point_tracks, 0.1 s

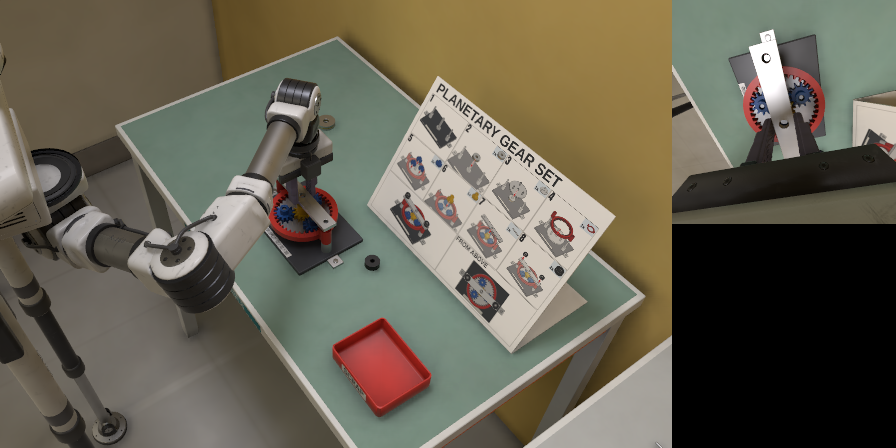R -64 -59 1338, 0 65 76, 82 -43 37, 28. Base. Camera 1932, 0 -65 -76
0: (299.0, 145.3, 1.248)
1: (290.5, 197.2, 1.329)
2: (311.7, 187.0, 1.347)
base: (0.000, 0.000, 0.000)

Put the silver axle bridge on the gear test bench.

0: (294.0, 140.5, 1.231)
1: (291.9, 190.3, 1.318)
2: (301.0, 186.0, 1.325)
